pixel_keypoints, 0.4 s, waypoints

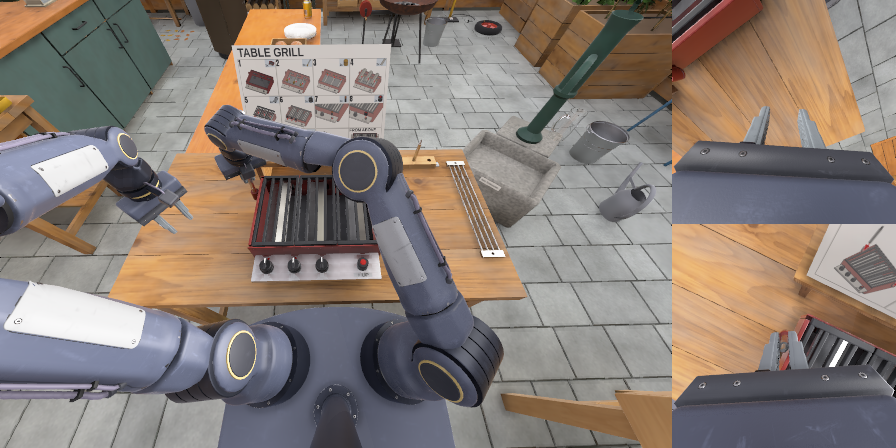R -258 -137 697, -17 26 95, 86 -44 27, 11. L -386 -6 584, 0 53 85, -54 71 -44, 37. Base. Camera 1504, 0 -53 -85

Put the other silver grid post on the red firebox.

R403398505405435501420425507 L311448500334508500353483500 B500500500
